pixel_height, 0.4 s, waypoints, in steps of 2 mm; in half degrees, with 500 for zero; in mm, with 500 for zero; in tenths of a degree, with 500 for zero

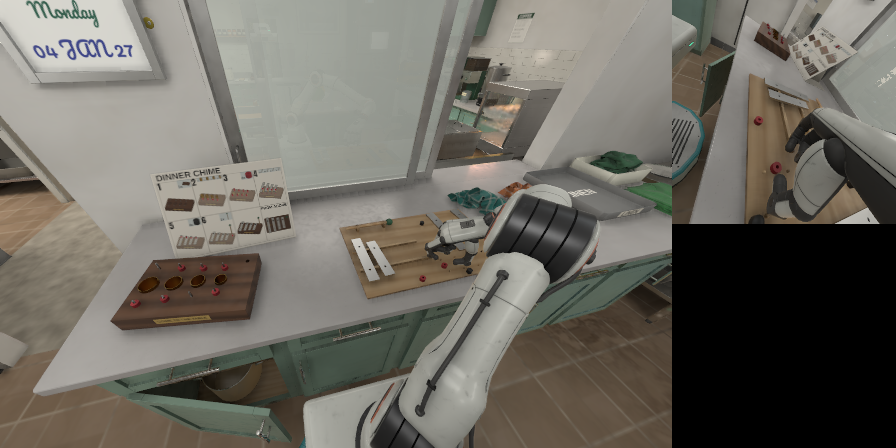R 386 612 532, -5 100 1, -96 -5 28, 28, tips 23 32 155, 23 101 157, 9 62 105, -14 57 94, -30 56 84. Base. Camera 1563, 0 64 77, 100 0 0

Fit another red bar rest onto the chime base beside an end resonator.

R442265464500500500490t501507500i501491500m500500500r500500500l500500500
